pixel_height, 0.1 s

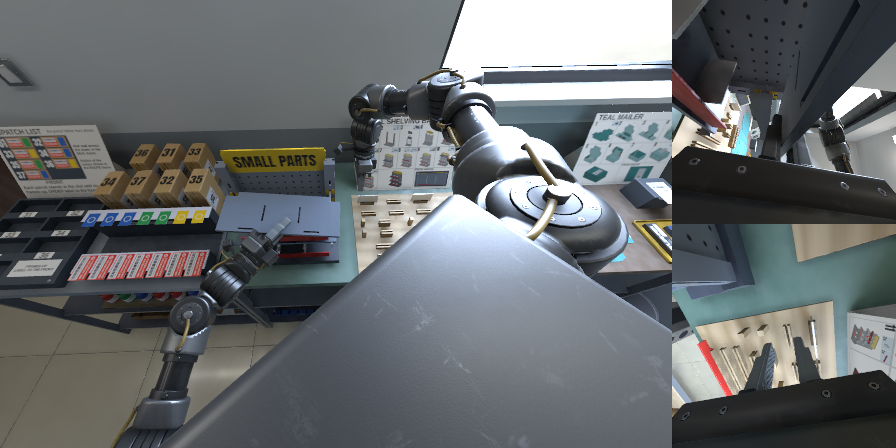R 88 627 600, -1 99 -14, -5 14 99, 26. L -133 517 351, 60 -3 80, 6 -99 -9, 8. Base. Head -41 56. Camera 795, 0 83 56, 100 0 0

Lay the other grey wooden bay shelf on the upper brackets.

R361186124512500486500 L284220274491493494492
